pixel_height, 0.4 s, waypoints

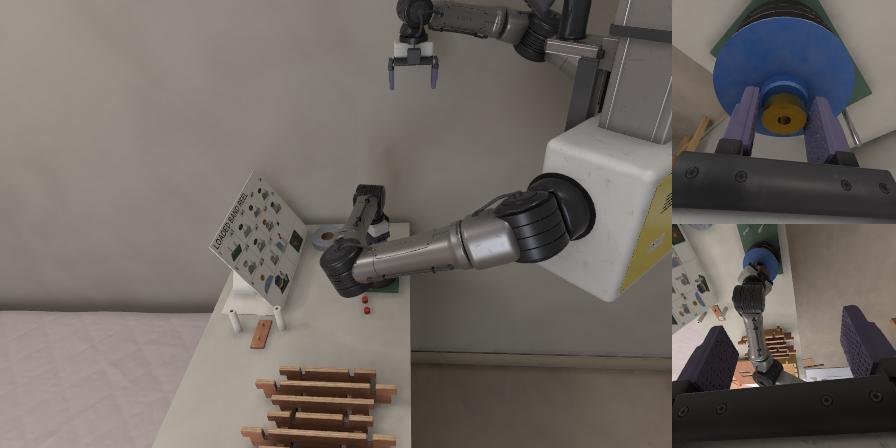R 150 413 1151, -5 100 -4, 99 5 -10, 94. L 15 858 1050, 0 100 0, -49 0 87, 43. Base. Camera 987, -7 59 81, 99 12 0

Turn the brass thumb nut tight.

R412082574 L374245128500394500500 B500500500
